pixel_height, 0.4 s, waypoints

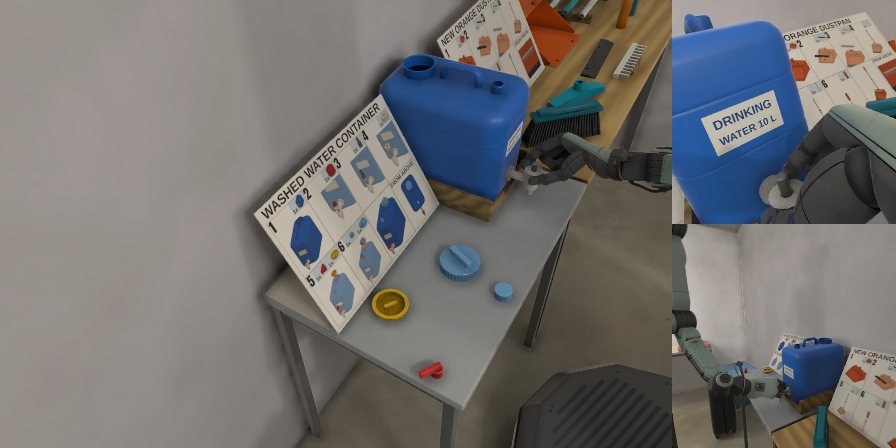R 360 845 946, -83 56 2, -9 -17 98, 14, tips 21 34 147, 21 81 150, 8 53 77, -14 50 69. Camera 935, -7 71 70, 99 10 0

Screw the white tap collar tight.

R533170092501500500502t500498500i500501499m500500501r500499501
